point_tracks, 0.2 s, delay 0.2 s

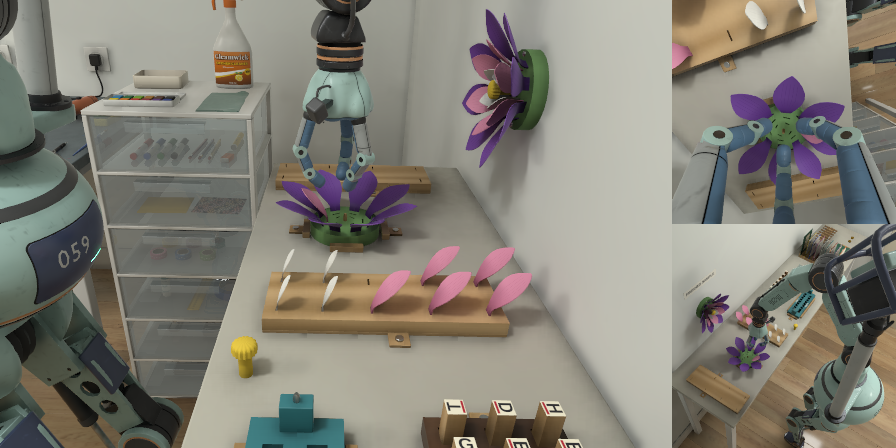R 1 -68 711, -2 89 45, -68 -35 65, 32, tips 0 -24 146, 21 12 146, -21 12 147. Base. Camera 365, 3 -90 -44
0: (338.0, 89.8, 0.656)
1: (348.6, 180.6, 0.694)
2: (323.6, 170.2, 0.727)
3: (0.000, -0.024, 0.146)
4: (0.021, 0.012, 0.146)
5: (-0.021, 0.012, 0.147)
base: (0.000, 0.000, 0.000)

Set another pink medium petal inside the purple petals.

0: (370.1, 96.4, 0.624)
1: (368.3, 193.4, 0.654)
2: (363.2, 178.7, 0.701)
